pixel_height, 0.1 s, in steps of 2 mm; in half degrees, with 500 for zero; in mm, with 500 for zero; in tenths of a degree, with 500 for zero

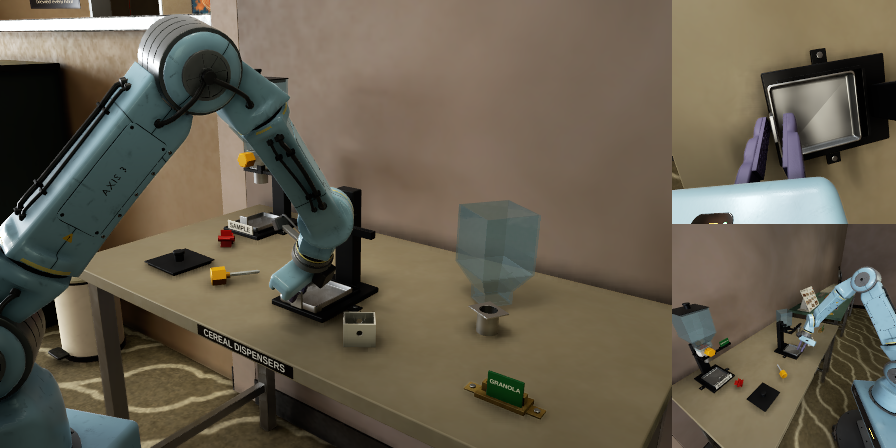R -65 434 971, -25 84 48, 61 -24 75, 16. Base. Camera 1202, 0 31 95, 100 0 0

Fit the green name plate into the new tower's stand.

R301287384501500499500 B500500500
